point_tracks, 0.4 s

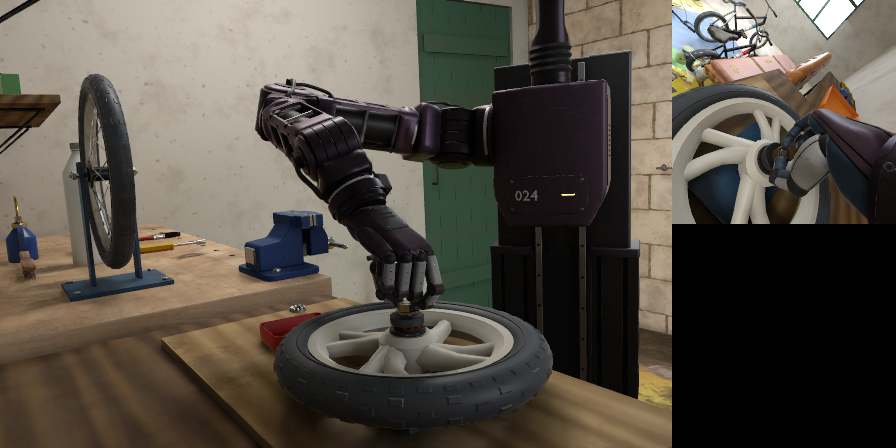R 76 93 585, 6 99 13, 67 6 -74, 6, tips 15 26 90, 16 51 92, 6 38 52, -8 34 48, -18 35 43. Base. Camera 278, -6 -99 -12
0: (401.0, 198.9, 0.569)
1: (396.2, 307.7, 0.595)
2: (414.9, 312.1, 0.575)
3: (0.015, 0.026, 0.090)
4: (0.016, 0.051, 0.092)
5: (0.006, 0.038, 0.052)
6: (-0.008, 0.034, 0.048)
7: (-0.018, 0.035, 0.043)
base: (0.000, 0.000, 0.000)

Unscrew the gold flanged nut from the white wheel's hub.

0: (401.5, 199.4, 0.569)
1: (397.7, 310.8, 0.585)
2: (416.4, 310.0, 0.584)
3: (0.015, 0.033, 0.087)
4: (0.016, 0.043, 0.088)
6: (-0.009, 0.035, 0.047)
7: (-0.018, 0.034, 0.043)
